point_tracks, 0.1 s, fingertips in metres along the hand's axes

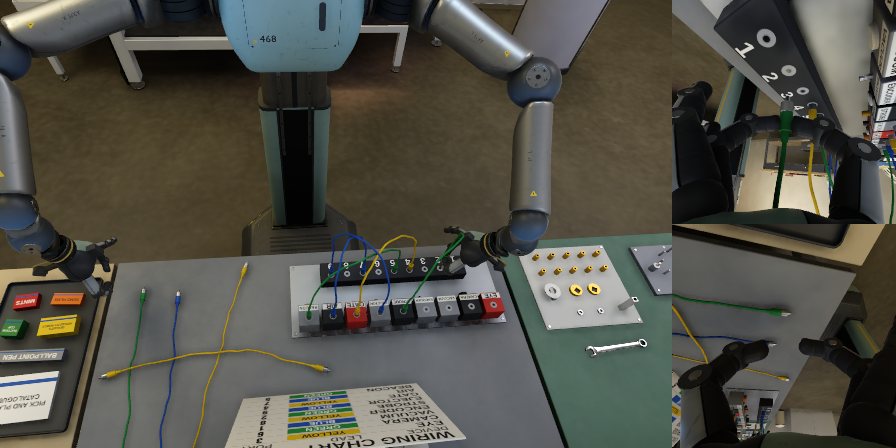R -555 132 1003, 18 48 86, -35 -79 51, 28, tips 0 -24 129, 23 102 129, 0 22 131, -23 100 132. L 292 88 1107, -50 24 83, -47 73 -49, 7, tips 0 15 128, 23 -77 145, 0 -10 131, -23 -78 145. Base. Camera 1049, 5 -56 -83
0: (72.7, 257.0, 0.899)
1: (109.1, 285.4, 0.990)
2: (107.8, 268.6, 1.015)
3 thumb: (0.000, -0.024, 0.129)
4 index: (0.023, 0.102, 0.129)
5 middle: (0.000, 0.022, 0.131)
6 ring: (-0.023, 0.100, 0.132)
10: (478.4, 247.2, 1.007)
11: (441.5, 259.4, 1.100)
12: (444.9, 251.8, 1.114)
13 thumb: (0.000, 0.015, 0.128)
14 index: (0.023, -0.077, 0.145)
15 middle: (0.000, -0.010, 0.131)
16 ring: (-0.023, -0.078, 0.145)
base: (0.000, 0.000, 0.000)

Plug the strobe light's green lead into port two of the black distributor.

0: (62.4, 260.8, 0.892)
1: (96.5, 290.7, 0.982)
2: (95.6, 273.6, 1.007)
5 middle: (0.000, 0.022, 0.130)
6 ring: (-0.023, 0.104, 0.128)
10: (478.5, 247.2, 1.007)
11: (442.0, 258.4, 1.102)
12: (444.5, 252.7, 1.112)
13 thumb: (0.000, 0.000, 0.119)
15 middle: (0.000, 0.017, 0.108)
16 ring: (-0.023, -0.079, 0.145)
